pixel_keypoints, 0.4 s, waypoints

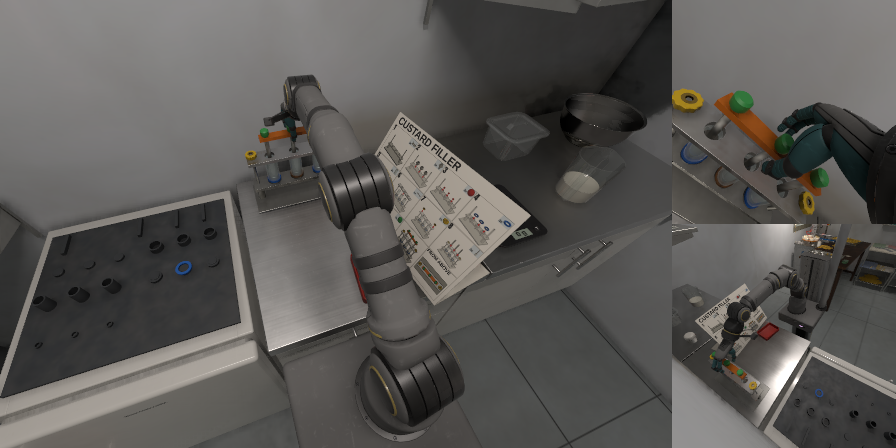R -124 -257 795, -5 50 87, -32 -83 46, 46, tips 12 10 105, 20 69 106, 5 69 105. Base. Head -19 52. Camera 691, 0 -62 -78

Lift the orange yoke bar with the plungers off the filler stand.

R450302500457370503451350497t501506500i500495500m500495500 B500500500
